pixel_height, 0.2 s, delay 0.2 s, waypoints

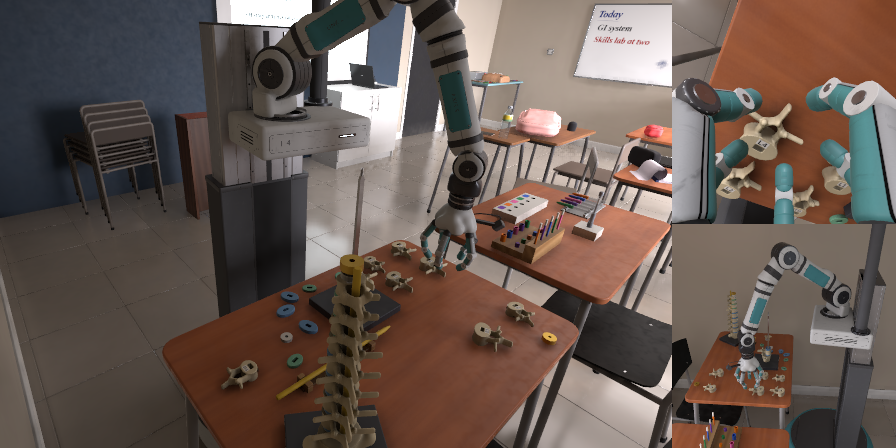R 311 511 874, -3 100 4, -95 -2 -31, 70, tips 0 -43 146, 41 -13 147, 25 35 147, -25 35 147, -40 -13 146. Base. Camera 574, 2 44 90, 100 -5 0

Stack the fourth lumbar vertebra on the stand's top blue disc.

R443267028500500500499t500500500i499500500m500500500r500500500l499500500 B499500500
